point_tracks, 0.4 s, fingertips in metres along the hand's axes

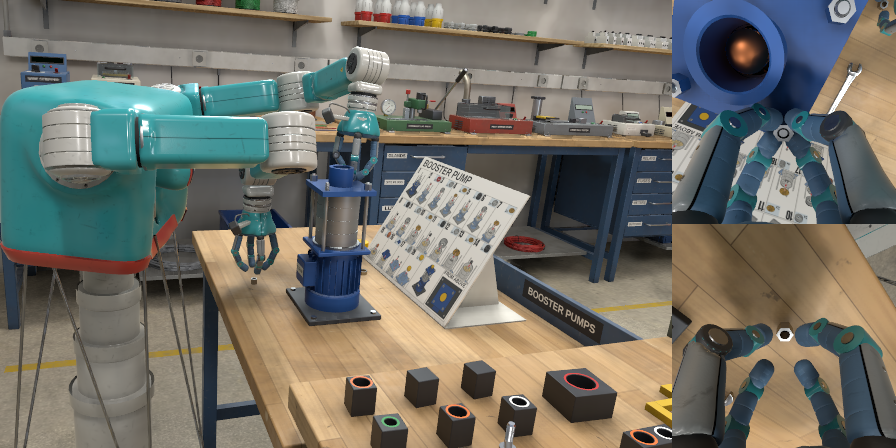R -177 91 1312, -7 96 27, -38 -27 88, 28, tips 0 -21 123, 20 0 123, 0 21 123, -20 0 123. L 34 -102 1215, -13 98 13, -99 -14 2, 8, tips 0 10 124, 11 0 123, 0 -11 122, -10 0 122. Base. Camera 498, 7 -96 -27
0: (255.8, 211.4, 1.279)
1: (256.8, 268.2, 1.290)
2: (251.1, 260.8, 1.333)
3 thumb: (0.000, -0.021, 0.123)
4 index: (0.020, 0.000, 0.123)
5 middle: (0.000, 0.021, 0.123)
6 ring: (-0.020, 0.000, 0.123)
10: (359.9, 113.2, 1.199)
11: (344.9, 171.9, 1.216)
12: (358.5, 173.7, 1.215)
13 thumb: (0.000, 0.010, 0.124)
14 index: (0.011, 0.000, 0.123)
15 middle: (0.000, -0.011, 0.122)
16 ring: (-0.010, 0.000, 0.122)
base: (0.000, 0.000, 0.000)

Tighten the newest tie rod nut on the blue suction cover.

0: (255.9, 211.5, 1.279)
1: (256.9, 268.3, 1.290)
2: (251.2, 260.9, 1.333)
5 middle: (0.000, 0.020, 0.123)
10: (360.5, 112.3, 1.202)
11: (343.9, 170.7, 1.208)
12: (359.5, 172.9, 1.221)
13 thumb: (0.000, 0.015, 0.124)
14 index: (0.015, 0.000, 0.123)
15 middle: (0.000, -0.014, 0.122)
16 ring: (-0.015, 0.000, 0.122)
